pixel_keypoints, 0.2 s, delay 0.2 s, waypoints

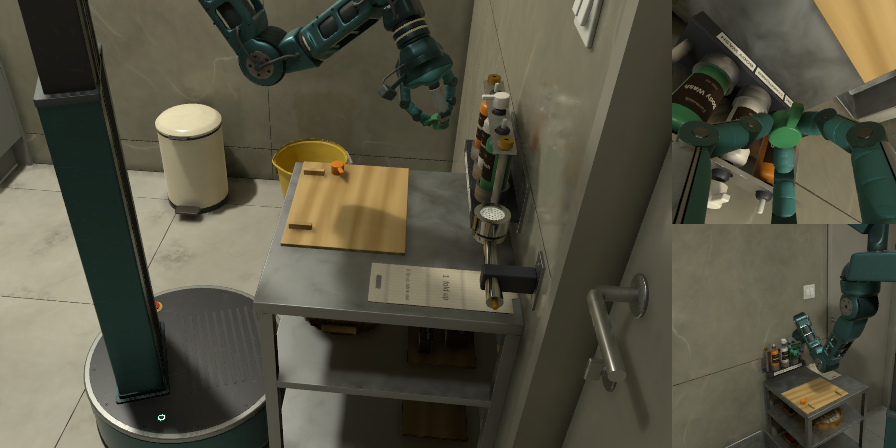R 186 -194 1199, 35 68 64, -24 -60 76, 21, tips 0 -19 151, 17 10 152, -16 9 151. Base. Camera 773, 1 -80 -60

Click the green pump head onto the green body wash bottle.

R633214431645316436645304427t500519490i475485484m524486485
